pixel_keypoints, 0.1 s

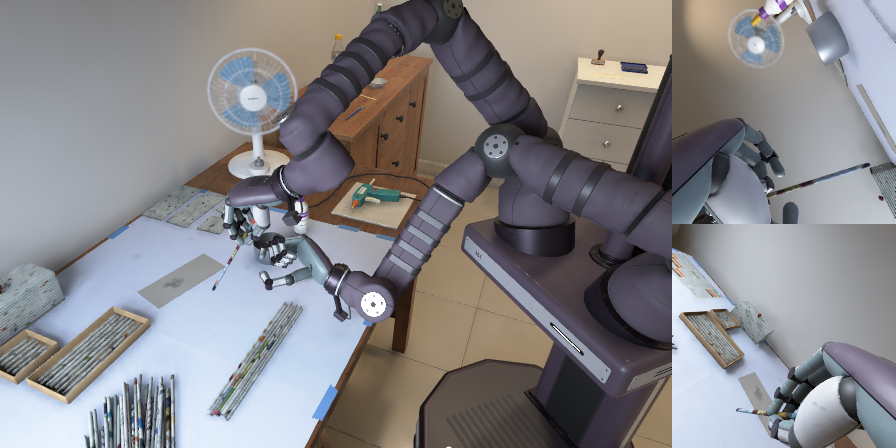R -175 27 906, -23 69 69, -95 -32 0, 0, tips 15 36 139, 21 46 141, 4 46 141, -13 43 136, -27 44 120. L -158 82 944, -98 6 -19, 17 78 -60, 15, tips 15 -19 122, 16 -64 122, 7 -35 79, -9 -32 70, -22 -32 62. Camera 739, 1 -83 -56

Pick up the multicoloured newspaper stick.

R419432518414508506405502508t501504499i500498499m500498499r500501500l500500500 L495557456437590462434562461t500500500i500500500m500500500r500500500l500500499
